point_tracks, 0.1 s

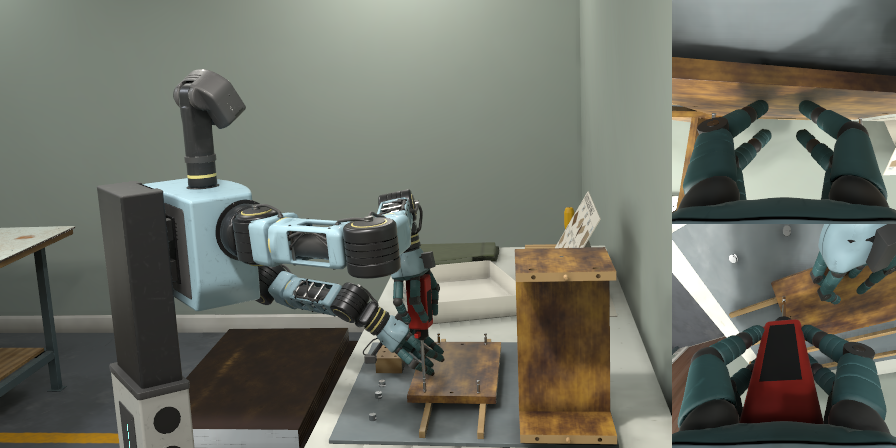R 172 182 1915, 22 97 10, 48 -20 85, 35, tips 19 -27 129, 19 24 129, -19 25 130, -19 -24 130. L 211 296 2055, 82 57 5, 8 -20 98, 31, tips 19 23 131, 19 -24 131, -19 -22 131, -19 22 131. Base. Camera 770, -6 -98 -20
0: (407.2, 255.4, 1.903)
1: (414.2, 316.4, 1.891)
2: (425.1, 308.9, 1.938)
3: (0.019, -0.027, 0.129)
4: (0.019, 0.024, 0.129)
5: (-0.019, 0.025, 0.130)
6: (-0.019, -0.024, 0.130)
10: (386.9, 327.8, 2.049)
11: (431.8, 354.9, 2.080)
12: (432.3, 362.7, 2.030)
13: (0.019, 0.023, 0.131)
14: (0.019, -0.024, 0.131)
15: (-0.019, -0.022, 0.131)
16: (-0.019, 0.022, 0.131)
base: (0.000, 0.000, 0.000)

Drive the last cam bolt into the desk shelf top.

0: (408.8, 261.1, 1.904)
1: (416.5, 321.1, 1.899)
2: (424.6, 315.6, 1.933)
3: (0.019, 0.004, 0.115)
4: (0.019, -0.020, 0.101)
5: (-0.019, -0.020, 0.102)
6: (-0.018, 0.020, 0.102)
10: (388.0, 331.3, 2.051)
11: (432.3, 358.9, 2.081)
12: (433.0, 366.4, 2.034)
13: (0.021, 0.021, 0.130)
14: (0.019, -0.023, 0.131)
